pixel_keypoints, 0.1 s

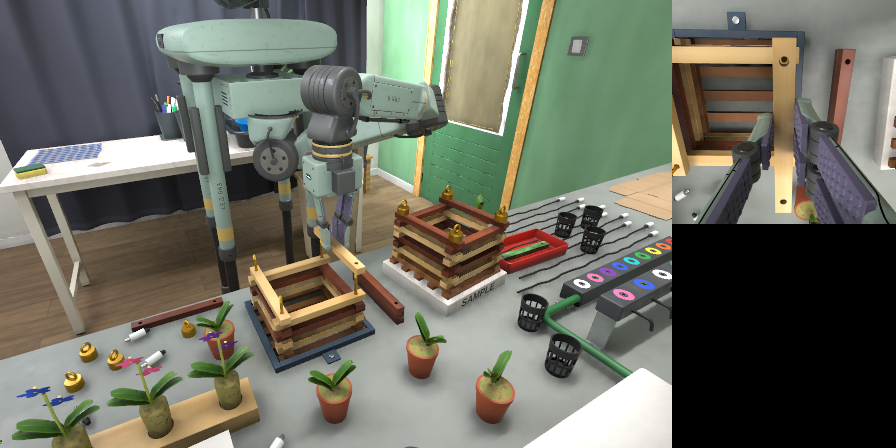R -5 24 656, 1 89 46, 88 -22 42, 15. Base. Camera 471, -1 -89 -46

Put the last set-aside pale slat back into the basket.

R496427505490526506504520502 B500500500
